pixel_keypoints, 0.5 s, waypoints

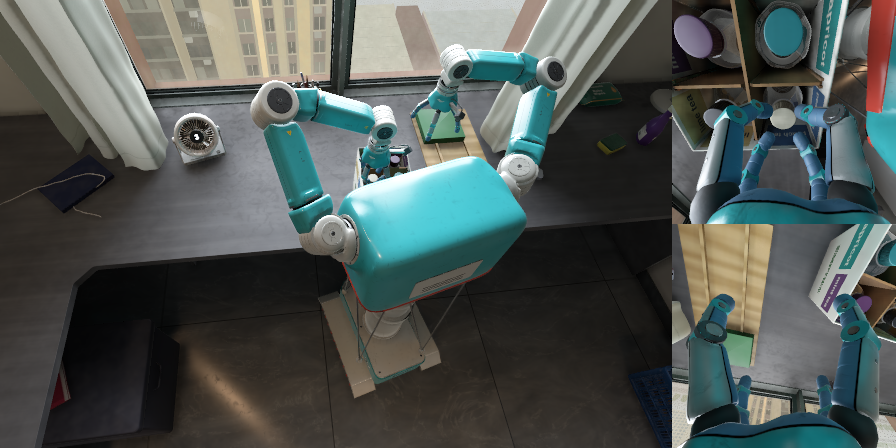R 310 -318 1182, -3 50 87, -91 -36 18, 126, tips 0 -71 123, 71 0 123, 0 71 123, -71 0 123. L 115 -152 1169, -3 51 86, 74 58 -33, 36, tips 0 25 123, 25 0 124, 0 -25 123, -25 0 123. Base. Camera 1930, 4 -50 -87

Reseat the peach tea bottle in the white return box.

R608301500i501500499m500500500r500500500 L541389507542434507530422505t500500500i499500500m500500500r499500501 B500500500
